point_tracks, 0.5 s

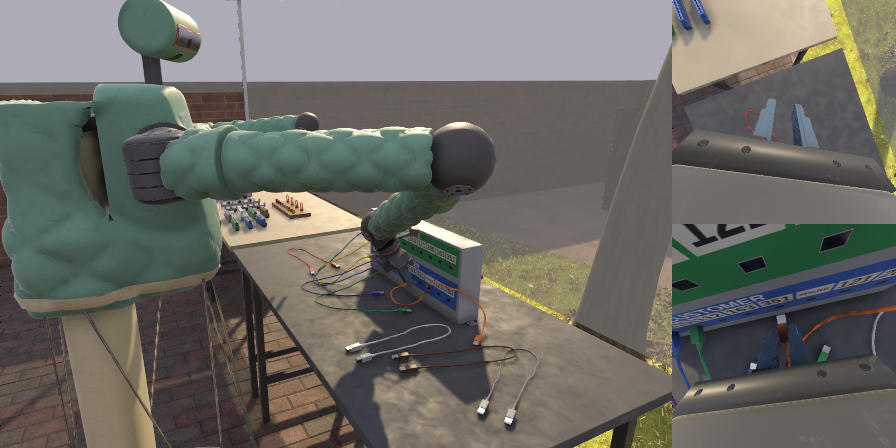R 211 166 1292, 48 76 44, 41 24 -88, 13. L -83 -204 1707, 9 69 71, 99 3 -15, 24. Base. Camera 590, -2 -96 -28
0: (389.6, 249.7, 1.239)
1: (404.0, 277.8, 1.306)
2: (410.2, 281.8, 1.277)
10: (309.5, 144.7, 1.622)
11: (319.1, 170.3, 1.704)
12: (308.0, 170.1, 1.711)
base: (0.000, 0.000, 0.000)

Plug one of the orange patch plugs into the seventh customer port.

0: (390.8, 250.3, 1.241)
1: (406.6, 278.9, 1.303)
2: (410.4, 281.4, 1.285)
10: (309.3, 144.7, 1.622)
11: (319.0, 170.2, 1.704)
12: (307.9, 170.1, 1.711)
